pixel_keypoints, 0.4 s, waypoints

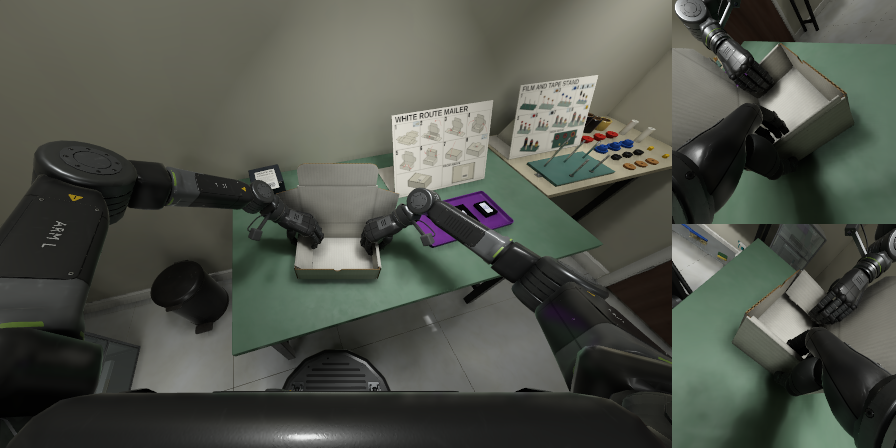R 121 82 719, -4 62 78, -99 7 -10, 4, tips 15 36 124, 24 56 124, 5 54 125, -13 52 121, -28 54 109. L -97 65 721, 4 62 79, -100 -3 8, 39, tips 15 -20 124, 21 -72 125, 4 -76 125, -12 -71 122, -27 -73 109. Base. Head 0 52. Camera 644, 0 -62 -79

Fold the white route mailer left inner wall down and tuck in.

R544503500539536499534537500t498529487i496484492m500493497r501496499l500500500 L464496509463530506475531509t500487498i500506499m500505499r500504500l500504500 B500500500 E501500
